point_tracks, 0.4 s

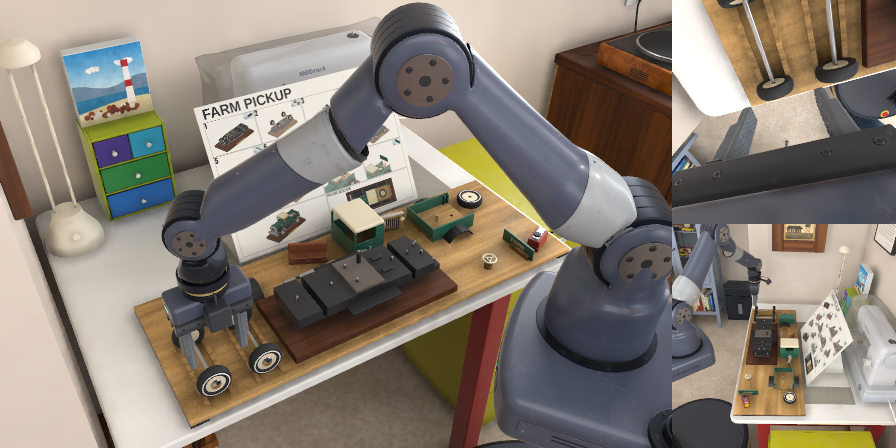R -172 179 933, 1 79 61, 86 -32 40, 67. Camera 822, 0 -79 -61
0: (204.8, 285.8, 0.860)
1: (187.5, 359.0, 0.915)
2: (243.4, 335.2, 0.950)

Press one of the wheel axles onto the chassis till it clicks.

0: (195.7, 295.8, 0.861)
1: (178.1, 367.9, 0.916)
2: (234.5, 344.3, 0.951)
